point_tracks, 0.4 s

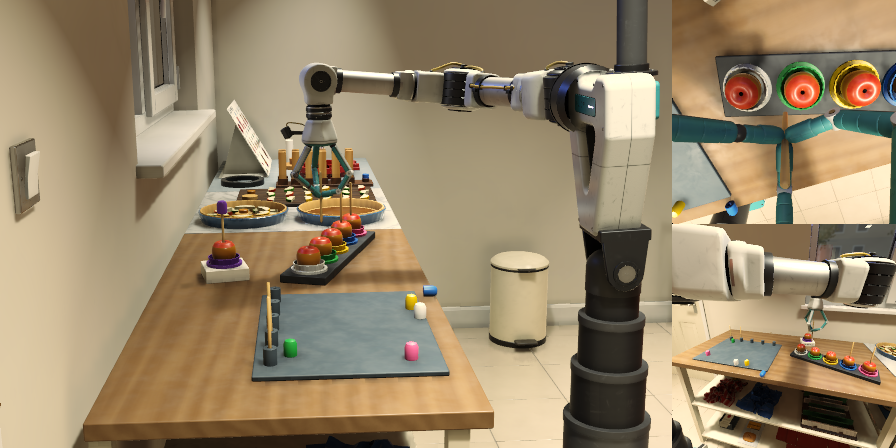R -36 -43 2106, 2 98 22, 74 -16 65, 2, tips 0 -6 168, 7 4 167, -7 4 167. Base. Camera 1379, -1 -98 -22
0: (318.8, 153.8, 2.080)
1: (316.2, 205.3, 2.098)
2: (323.3, 203.9, 2.113)
3: (0.000, -0.006, 0.168)
4: (0.007, 0.004, 0.167)
5: (-0.007, 0.004, 0.167)
base: (0.000, 0.000, 0.000)

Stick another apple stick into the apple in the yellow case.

0: (328.8, 154.7, 2.189)
1: (326.6, 203.6, 2.209)
2: (332.6, 202.4, 2.222)
3: (0.000, -0.004, 0.167)
4: (0.003, 0.002, 0.165)
5: (-0.003, 0.002, 0.165)
